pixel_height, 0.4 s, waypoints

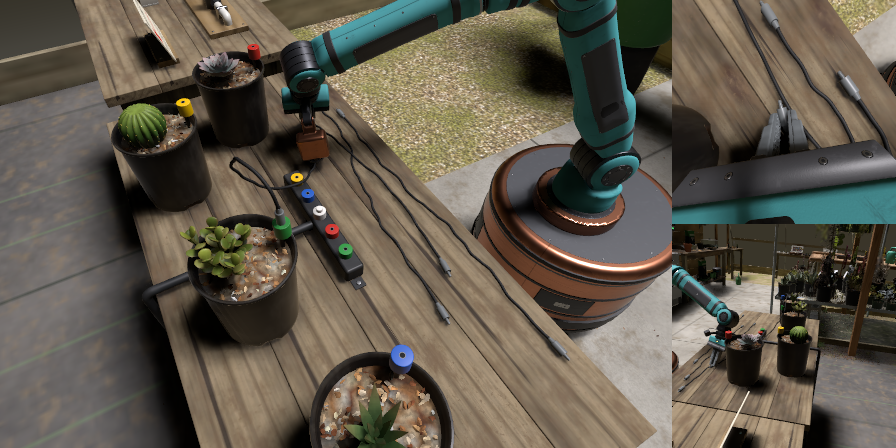R -83 666 897, -3 90 42, 99 -1 10, 12. Camera 685, -1 78 63, 100 1 0

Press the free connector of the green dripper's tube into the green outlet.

R306115033496501501488
